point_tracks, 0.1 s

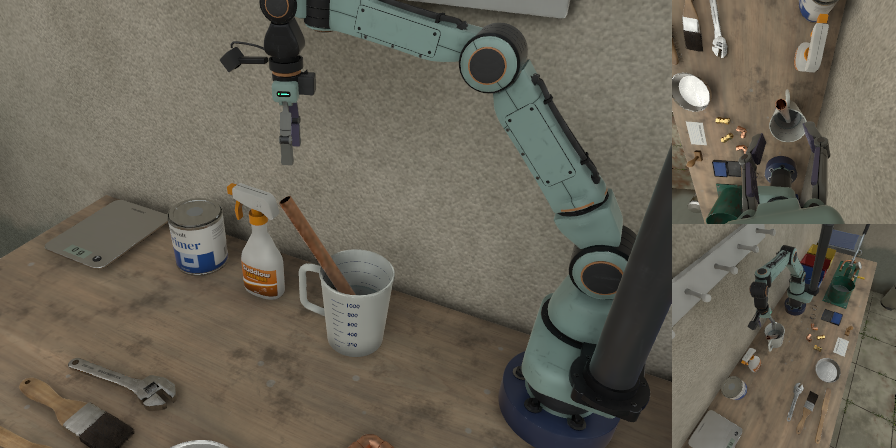R -65 -113 819, 1 83 56, 12 -55 82, 50. Camera 1605, 0 -83 -56
0: (285.2, 63.3, 0.752)
1: (285.6, 156.0, 0.790)
2: (294.4, 134.8, 0.847)

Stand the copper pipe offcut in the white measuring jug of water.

0: (285.7, 57.0, 0.748)
1: (285.2, 150.4, 0.786)
2: (294.1, 129.5, 0.843)
